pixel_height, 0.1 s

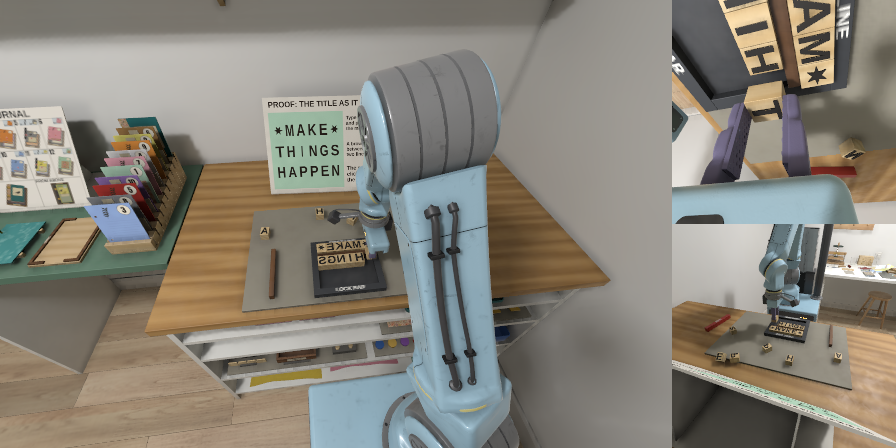R 86 546 452, -1 100 1, -12 -1 99, 29. Camera 620, 0 72 69, 100 0 0

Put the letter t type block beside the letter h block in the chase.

R369242073500500500471
